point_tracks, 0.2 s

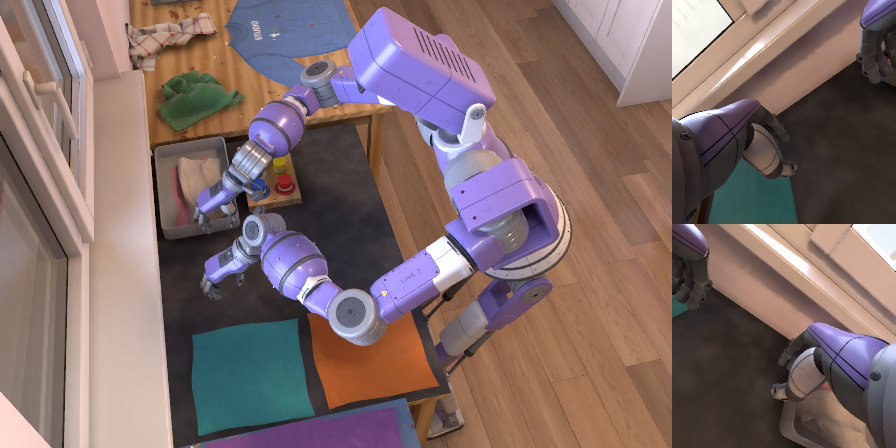R -290 4 1668, 0 63 78, -98 17 -14, 32, tips 15 23 125, 21 70 126, 4 71 125, -13 71 122. L -252 140 1561, 2 62 78, 98 -18 12, 33, tips 15 -23 124, 21 -71 125, 4 -71 125, -12 -71 122. Base. Camera 1392, -1 -63 -78
0: (210.5, 192.6, 1.574)
1: (228.1, 223.0, 1.671)
2: (206.9, 226.6, 1.664)
3: (0.015, 0.023, 0.125)
4: (0.021, 0.070, 0.126)
5: (0.004, 0.071, 0.125)
6: (-0.013, 0.071, 0.122)
10: (218.3, 253.2, 1.467)
11: (237.5, 281.4, 1.565)
12: (214.7, 285.8, 1.558)
13: (0.015, -0.023, 0.124)
14: (0.021, -0.071, 0.125)
15: (0.004, -0.071, 0.125)
16: (-0.012, -0.071, 0.122)
base: (0.000, 0.000, 0.000)

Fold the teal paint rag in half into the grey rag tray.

0: (215.6, 200.3, 1.563)
1: (233.1, 230.4, 1.660)
2: (211.7, 234.1, 1.653)
10: (223.8, 262.1, 1.455)
11: (242.8, 290.0, 1.553)
12: (219.8, 294.5, 1.546)
